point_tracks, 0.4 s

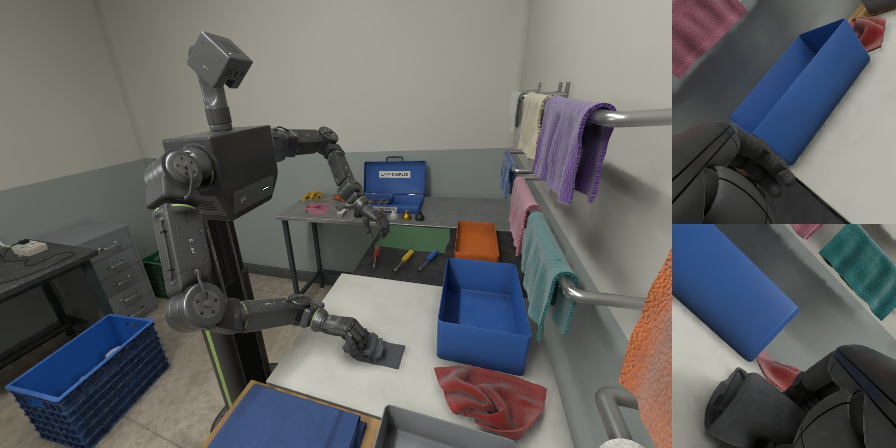R 68 328 845, 61 79 8, 70 -49 -53, 13, tips 13 25 104, 17 51 106, 4 50 106, -11 47 103, -24 46 92. L 147 43 1126, 22 94 26, -71 -3 70, 36, tips 13 -15 105, 18 -64 105, 4 -64 105, -11 -64 102, -23 -65 92. Base. Camera 1447, -9 -92 -38
0: (333.2, 309.3, 0.835)
1: (355.7, 344.6, 0.853)
2: (364.5, 341.2, 0.836)
3: (0.013, 0.025, 0.104)
4: (0.017, 0.051, 0.106)
5: (0.004, 0.050, 0.106)
6: (-0.011, 0.047, 0.103)
7: (-0.024, 0.046, 0.092)
10: (369.0, 203.2, 1.095)
11: (369.2, 234.3, 1.146)
12: (381.5, 235.2, 1.106)
13: (0.013, -0.015, 0.105)
14: (0.018, -0.064, 0.105)
15: (0.004, -0.064, 0.105)
16: (-0.011, -0.064, 0.102)
17: (-0.023, -0.065, 0.092)
base: (0.000, 0.000, 0.000)

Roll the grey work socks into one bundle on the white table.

0: (332.7, 303.4, 0.828)
1: (351.2, 339.6, 0.853)
2: (357.1, 338.4, 0.843)
3: (0.014, 0.041, 0.099)
4: (0.017, 0.041, 0.103)
5: (0.004, 0.043, 0.103)
6: (-0.010, 0.043, 0.102)
7: (-0.023, 0.044, 0.092)
13: (0.013, -0.014, 0.104)
14: (0.018, -0.064, 0.106)
15: (0.003, -0.064, 0.105)
17: (-0.023, -0.066, 0.092)
